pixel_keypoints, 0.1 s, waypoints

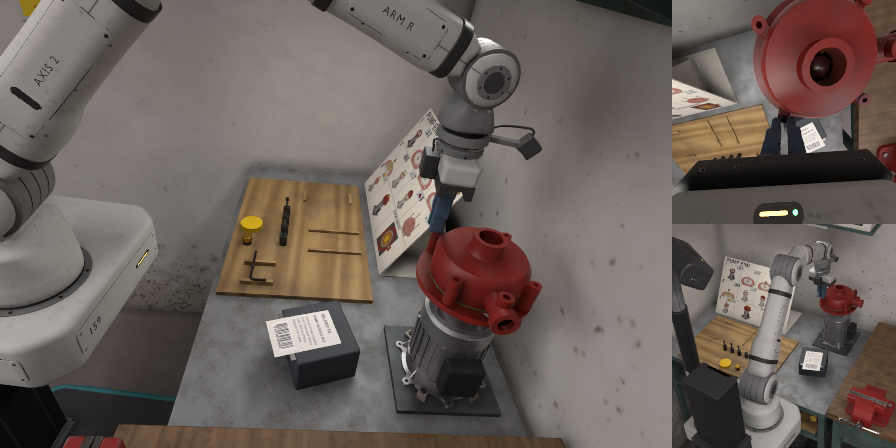R 156 -4 630, -11 81 58, -12 57 -81, 8. Base. Camera 637, 11 -81 -58

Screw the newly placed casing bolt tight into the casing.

R621388505602490496596496513 B499500500
